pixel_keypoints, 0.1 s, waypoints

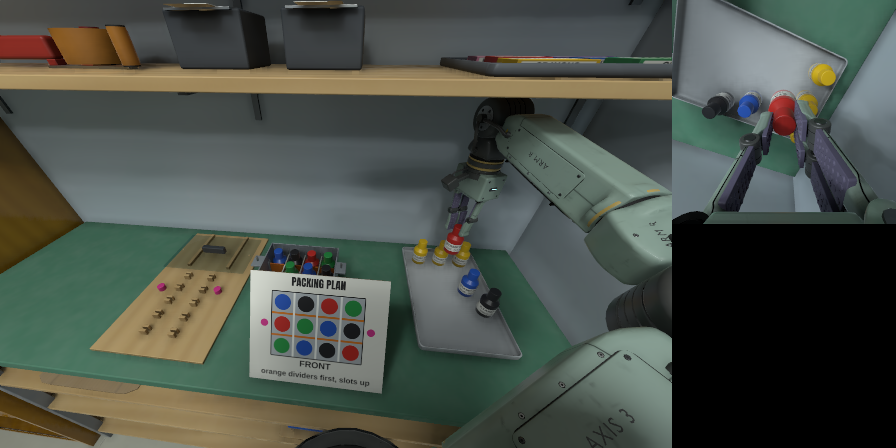R 303 4 572, 1 80 60, -28 -57 77, 22. Base. Camera 526, 0 -80 -60

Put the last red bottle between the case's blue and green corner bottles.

R623432510612504514603493504 B500499500
